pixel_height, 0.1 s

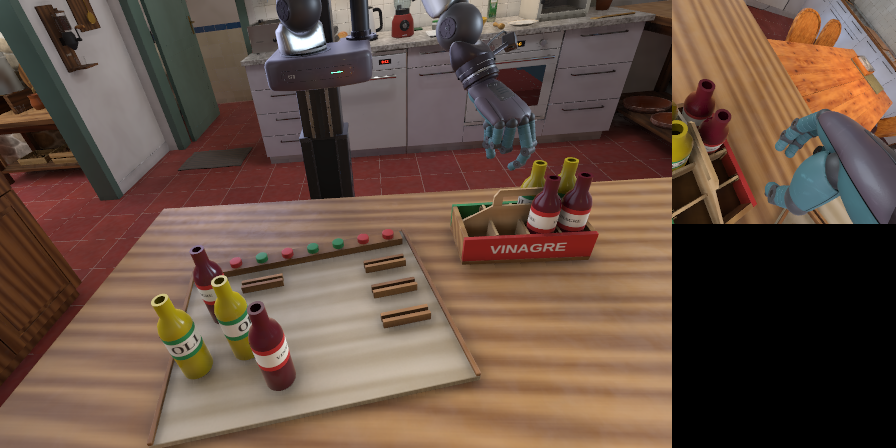R 272 315 602, 1 100 0, 50 -1 -87, 38, tips 15 20 124, 24 73 125, 6 74 126, -10 40 66, -21 39 59. Base. Camera 559, -7 58 81, 99 12 0

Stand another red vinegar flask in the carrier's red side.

R475167246500510500500t500500500i501500500m500499500r500500500l500500499
